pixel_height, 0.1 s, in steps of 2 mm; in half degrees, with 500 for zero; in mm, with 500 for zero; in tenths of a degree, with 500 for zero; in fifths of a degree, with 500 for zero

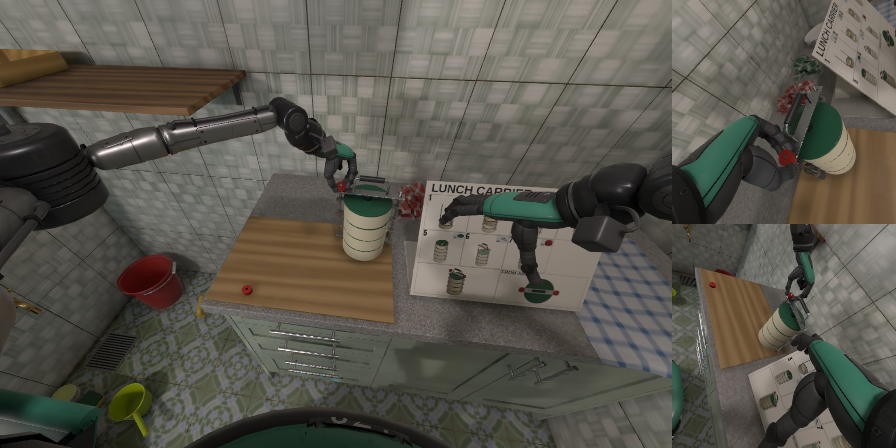R 249 324 262, 0 100 0, -57 0 82, 96, tips 15 -33 109, 21 126 110, 3 127 111, -13 127 108, -30 122 87. L 12 364 502, 4 100 1, -79 3 -61, 17, tips 15 -31 124, 24 -62 125, 7 -64 125, -10 -42 56, -22 -42 51. Base. Head 8 45. Camera 1507, 0 71 71, 100 0 0

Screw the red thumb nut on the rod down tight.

R482249591t500501501i500501499m500500500r500500500l500500500 L340184571500506500485t501486496i499507498m500507497r500500500l501500501 B500500500
